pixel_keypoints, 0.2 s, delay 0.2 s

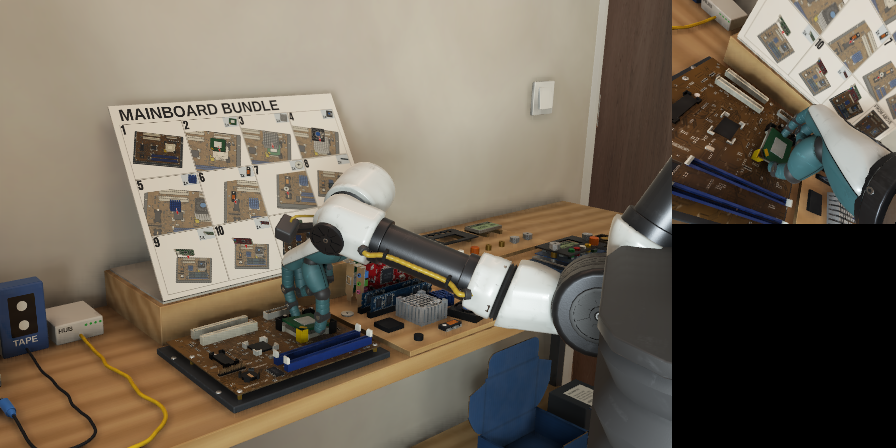R -42 132 1031, 1 96 29, -61 -22 76, 30, tips 16 15 124, 15 74 125, 6 45 62, -10 43 56, -22 42 51. Base. Camera 432, 1 -97 -26

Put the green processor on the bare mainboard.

R468522501476646507463635495t501512499i501488498m500500500r500500500l501499500 B500500500
